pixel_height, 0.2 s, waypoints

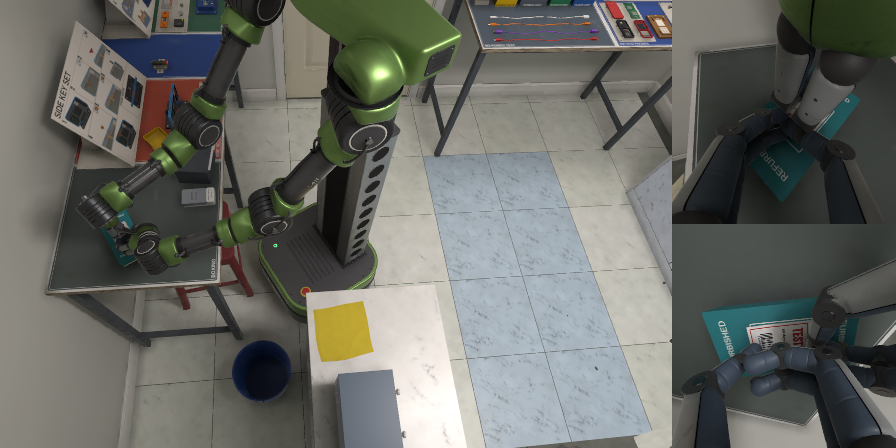R -589 1274 610, 2 100 -4, 58 -4 -82, 0, tips 0 -33 145, 12 -21 106, -12 -21 106. L -569 1271 579, -75 64 19, 25 0 97, 0, tips 0 5 144, 12 -4 146, -12 -3 143. Base. Camera 1332, 6 89 46, 100 -6 0

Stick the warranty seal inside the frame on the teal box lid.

R119232056498499498501t500511497i500500501m500500501 L124240053501500499500t500499500i500501500m500497503 B500500501
